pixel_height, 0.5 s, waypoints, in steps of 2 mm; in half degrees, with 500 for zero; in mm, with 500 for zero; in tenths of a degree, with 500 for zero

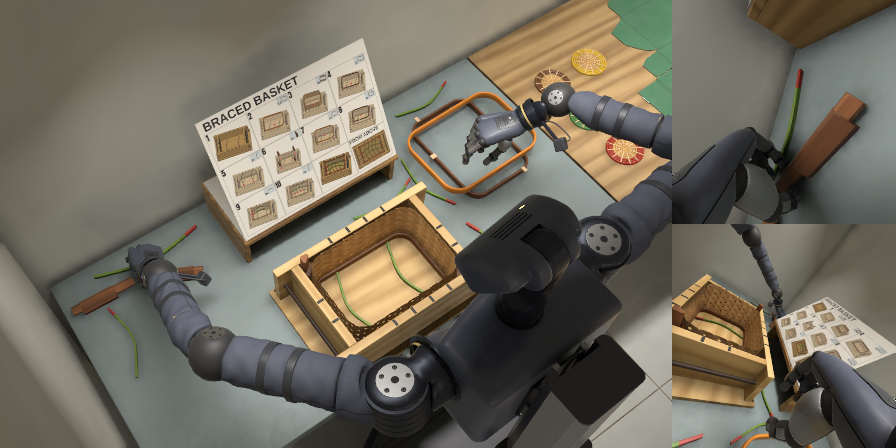R 315 1448 1041, -30 95 -6, -93 -31 -18, 23, tips 16 20 125, 15 72 126, 7 43 74, -10 40 66, -21 39 60. L -443 1635 845, -42 91 -5, 13 0 -99, 15, tips 15 -26 124, 15 -68 126, 6 -43 74, -9 -40 66, -22 -39 60. Base. Camera 2410, 0 86 52, 100 0 0

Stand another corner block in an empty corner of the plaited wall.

R476159481500500500501t500500500i500499500m500500500r500500500l500500499 L144275387500500500485t501489498i502513497m500500497r499500497l501500497 B500500500
